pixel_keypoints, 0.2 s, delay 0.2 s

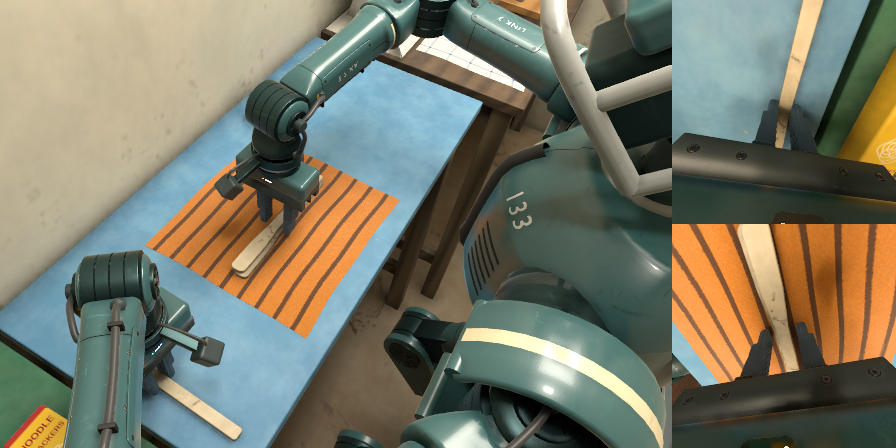R -89 -8 814, -8 63 77, -86 -44 26, 32. L -219 188 652, -8 63 78, -52 64 -57, 16. Base. Camera 654, 8 -63 -77

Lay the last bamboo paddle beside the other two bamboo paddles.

R452362462464464467438444466 L305615463320701475331682462 B500500500
